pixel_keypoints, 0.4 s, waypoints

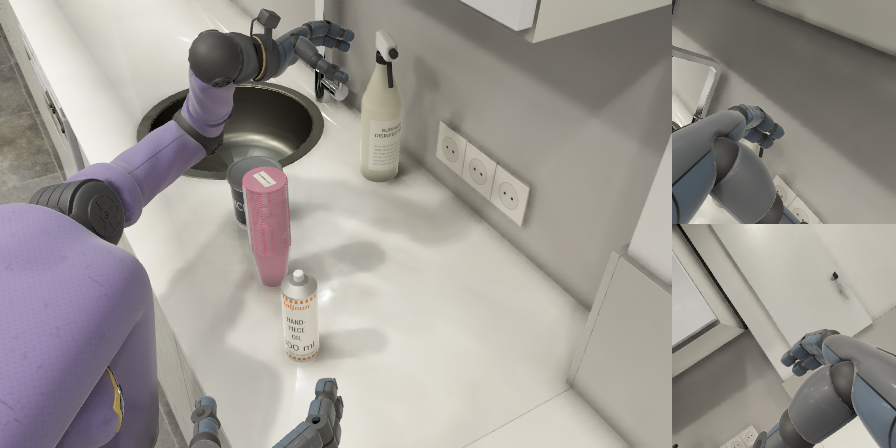R -55 141 518, 15 -54 83, 96 -12 -26, 83, tips 17 -11 104, 26 92 107, 7 92 107. L 12 -247 998, 94 29 20, -4 66 -75, 83, tips 17 18 100, 26 -96 104, 7 -96 104. Camera 819, 0 -77 -64

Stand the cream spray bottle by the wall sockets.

R383914500369776500492765500 L444234554516300579505257575t500497501i500500501m500500501
